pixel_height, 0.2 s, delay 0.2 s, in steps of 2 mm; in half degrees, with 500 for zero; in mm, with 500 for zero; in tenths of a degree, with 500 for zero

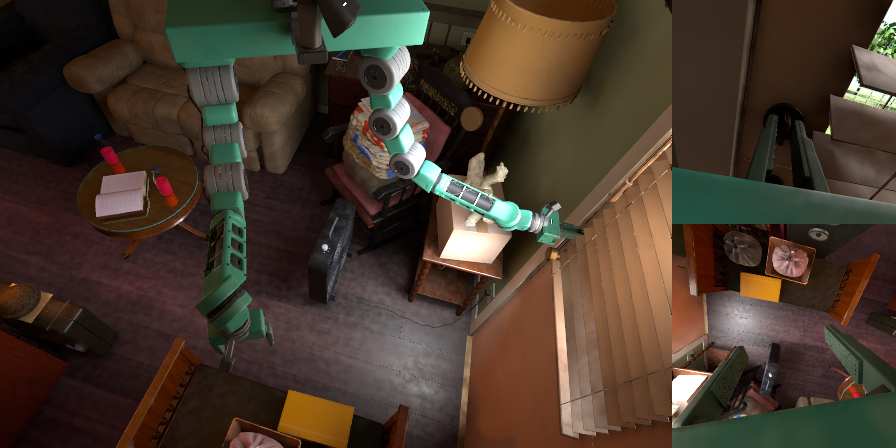R -185 878 274, 0 100 0, -98 0 -19, 104. L 827 955 658, 96 0 -28, -28 -1 -96, 18. Base. Camera 2087, 3 81 58, 100 -3 0

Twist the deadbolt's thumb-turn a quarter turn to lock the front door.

R245343605 L560228566500500500540 B500500500
